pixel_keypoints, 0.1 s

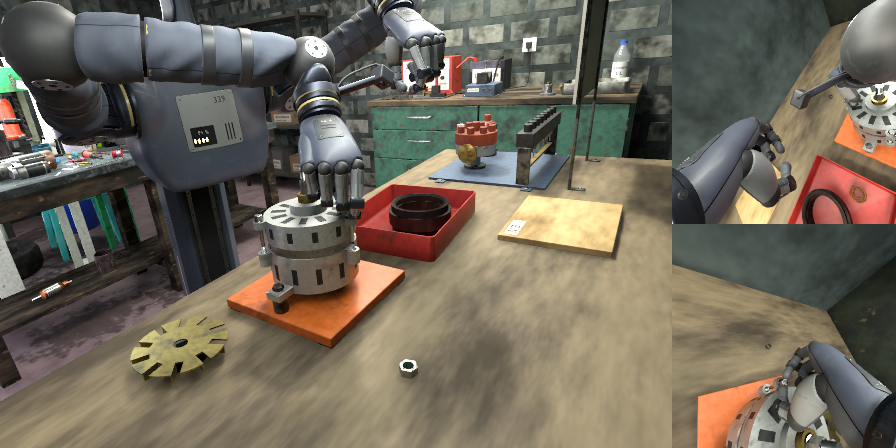R 17 -9 567, 9 92 37, 21 35 -91, 5, tips 18 32 106, 18 60 108, 6 44 64, -9 42 58, -22 41 53. L 119 -207 681, 10 93 36, -39 -30 87, 6, tips 18 -32 106, 18 -62 108, 7 -44 74, -10 -40 66, -21 -39 60. Camera 345, -9 -92 -37

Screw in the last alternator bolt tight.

R504355498504486498518493499t500501499i499502500m500499505r499499502l501498503 L569186499569308496575309502t500500500i500500500m500500500l500500500
